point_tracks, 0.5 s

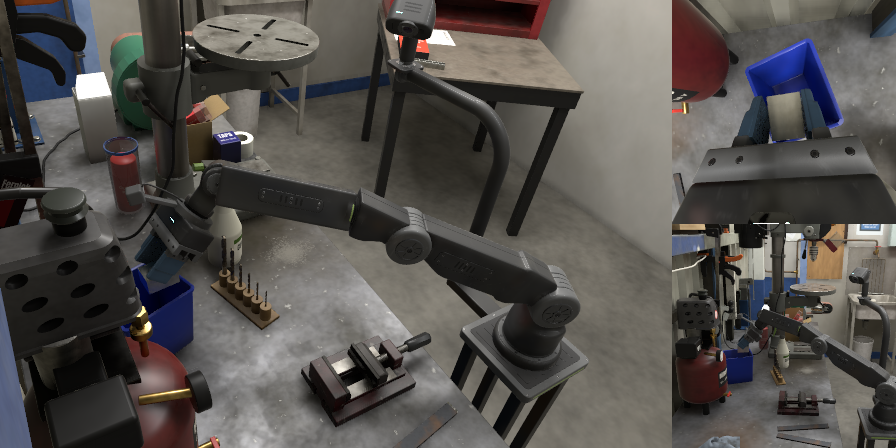R -302 69 895, -62 78 9, -60 -54 59, 40. Camera 839, 11 -78 -62
0: (196.0, 208.1, 0.884)
1: (160.3, 275.5, 0.877)
2: (145.8, 254.3, 0.912)

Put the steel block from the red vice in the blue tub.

0: (193.1, 208.0, 0.888)
1: (150.9, 266.8, 0.892)
2: (146.4, 259.6, 0.904)
